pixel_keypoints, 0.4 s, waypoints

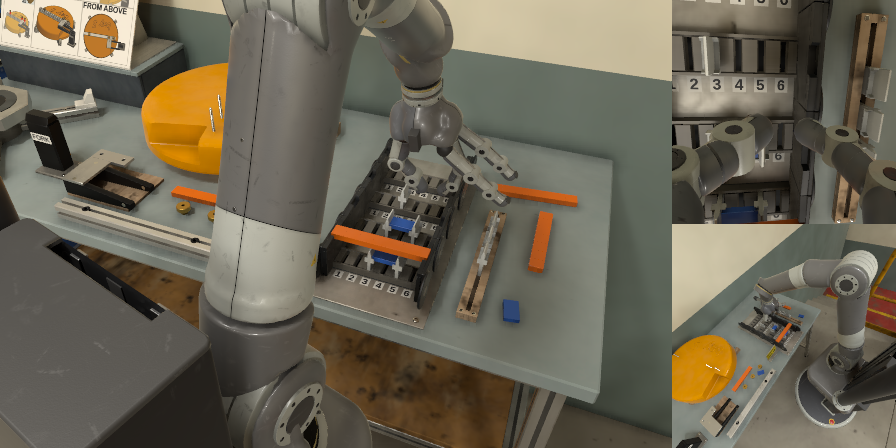R 165 -69 974, 20 70 69, 91 13 -39, 15, tips 0 -20 176, 30 124 157, 0 18 179, -30 122 159. Base. Camera 672, 0 -78 -63

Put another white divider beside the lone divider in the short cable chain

R624451388629510414653513407t500500500i500500500m500500500r500502498 B500500500
